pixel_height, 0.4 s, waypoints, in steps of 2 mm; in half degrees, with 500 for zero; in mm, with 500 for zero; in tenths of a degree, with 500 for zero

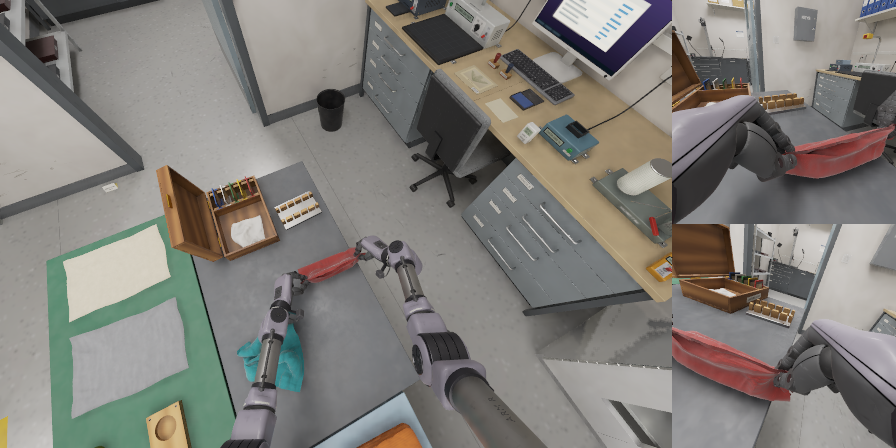R 81 935 297, -43 90 -4, -45 -18 87, 0, tips 14 38 125, 21 50 125, 5 49 125, -12 43 56, -28 40 51. L -115 930 206, 51 75 42, 40 23 -89, 0, tips 16 -31 124, 20 -46 124, 5 -44 123, -12 -43 56, -28 -40 51. Base. Camera 1798, 0 91 41, 100 0 0

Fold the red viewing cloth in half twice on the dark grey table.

R358258425499500500500t503517494i499491496m500496497r500500500l500500500 L305282427500500500500t500491498i499506497m500503498r500501501l500500500 B500500500
